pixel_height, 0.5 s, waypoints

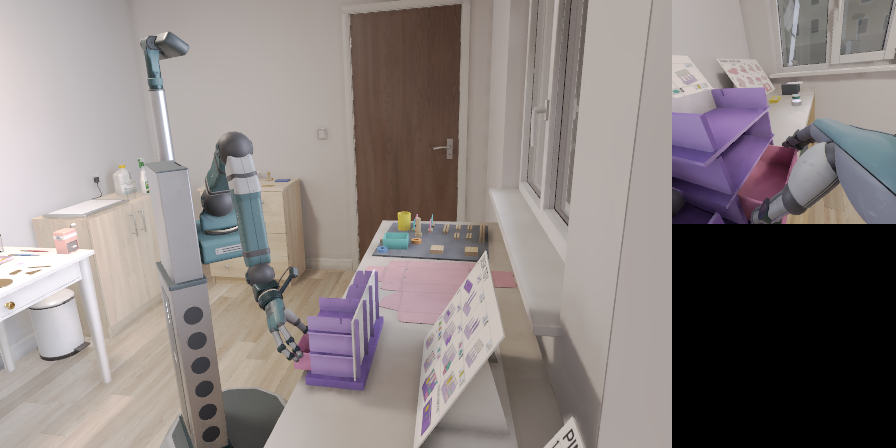R -111 603 1029, 69 68 -23, -27 -4 -96, 86, tips 15 -4 124, 21 98 126, 4 97 126. Base. Camera 669, -1 28 96, 100 5 0

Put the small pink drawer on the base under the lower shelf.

R308344066500499499485t500514501i499494501m501491500 B500500500
